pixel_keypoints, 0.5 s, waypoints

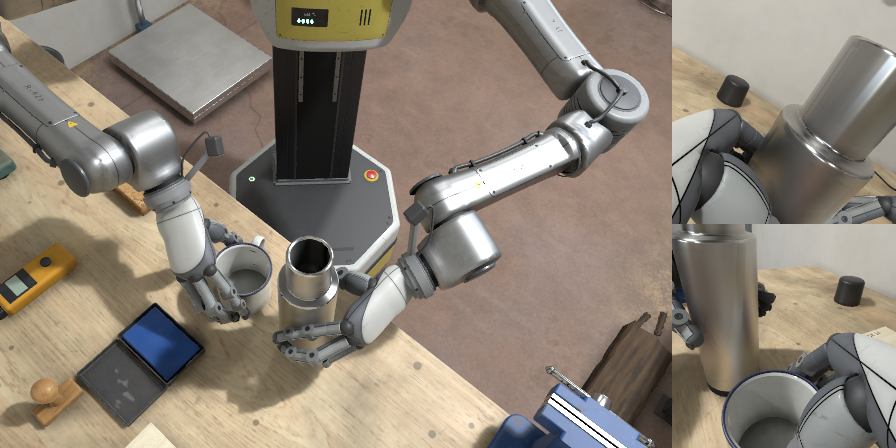R -145 76 828, 44 45 78, 6 85 -53, 104, tips 9 -10 133, 25 112 135, 7 113 135, -11 113 131. L -50 109 746, -90 -1 43, 26 -80 53, 89, tips 10 0 135, 24 -103 138, 6 -107 135, -11 -108 131. Camera 806, 7 -53 -84

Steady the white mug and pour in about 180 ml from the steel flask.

R353524505405522504403632504t500500500i500500500m500500500r500500500 L541629505470565507446678502t500504499i500495498m500499500r500500500
